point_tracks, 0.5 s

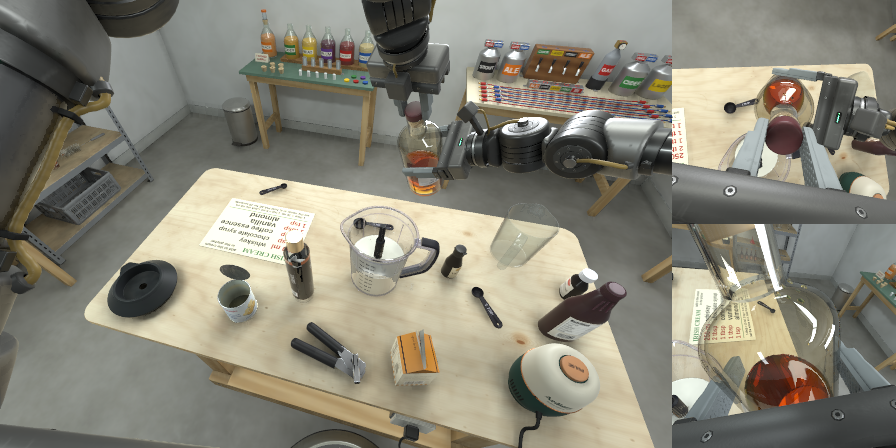R 177 -157 646, -71 -11 70, 37 -90 24, 87. L 141 -205 523, 35 32 88, 83 32 -45, 34. Base. Head 5 49. Camera 693, 0 -66 -75
0: (470.6, 148.3, 0.562)
1: (407.2, 172.8, 0.633)
2: (421.9, 132.3, 0.659)
10: (404.2, 53.2, 0.417)
11: (428.3, 111.3, 0.510)
12: (399.8, 106.9, 0.535)
base: (0.000, 0.000, 0.000)
head: (0.086, 0.849)

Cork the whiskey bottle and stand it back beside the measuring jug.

0: (471.0, 144.5, 0.552)
1: (406.8, 167.8, 0.623)
2: (420.5, 129.2, 0.645)
10: (402.8, 48.3, 0.406)
11: (425.3, 108.0, 0.502)
12: (400.1, 104.1, 0.523)
